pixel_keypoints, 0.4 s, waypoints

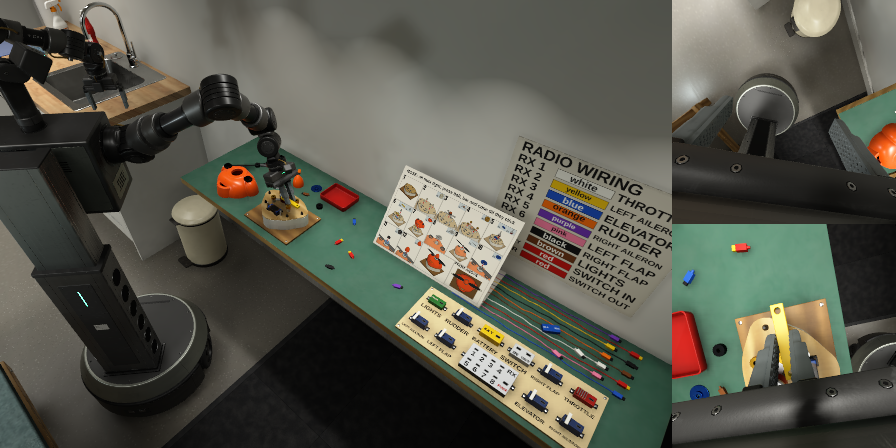R -162 -87 1500, 27 85 46, -67 51 -54, 13. L -884 -464 1673, 0 72 69, 99 -7 8, 110. Base. Camera 1113, 0 -72 -69

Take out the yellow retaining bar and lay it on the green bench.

R481438530493479527489483531 L264278500292321500258323500 B500500500
